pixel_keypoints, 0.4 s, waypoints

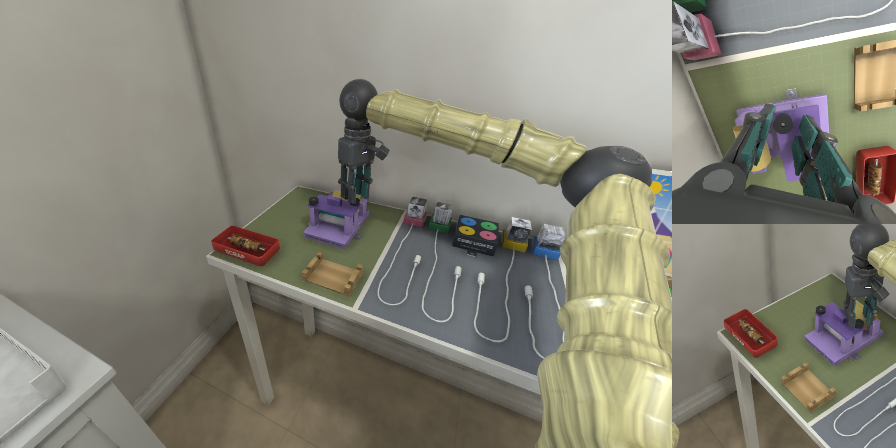R 51 -87 784, 0 83 56, -79 34 -51, 35. Base. Head -25 34. Camera 497, 0 -83 -56

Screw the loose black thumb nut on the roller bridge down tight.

R520395512522452516512464504 E500500
